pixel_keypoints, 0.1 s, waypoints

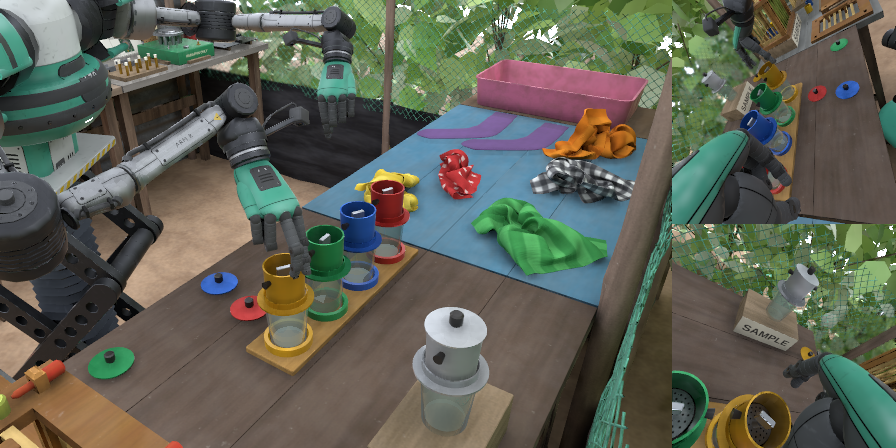R -81 40 846, 0 87 50, 55 42 -72, 96, tips 15 -11 123, 22 105 125, 6 99 126, -10 41 65, -21 38 59. L -15 -198 1187, 1 86 50, 7 -50 86, 5, tips 15 -32 124, 15 -61 125, 6 -44 74, -10 -40 66, -21 -39 60. Base. Camera 649, -1 -86 -51

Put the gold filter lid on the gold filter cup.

Rt500499500i501501500m501507499r500500501l500500500 L491274500493355503492363498t500500500i500499500m500500500r500500500l500500500 B501500500
